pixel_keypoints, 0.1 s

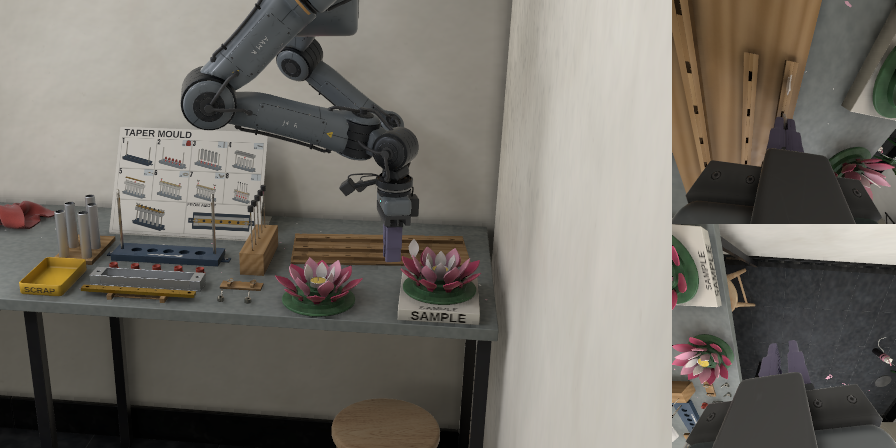R 108 56 1703, -1 93 35, 12 35 -93, 15. L 145 34 2260, -1 99 13, -2 13 -99, 4. Base. Camera 898, 1 -93 -36

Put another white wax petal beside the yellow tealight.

R557454500 L556428494556499495555497492 B500500500
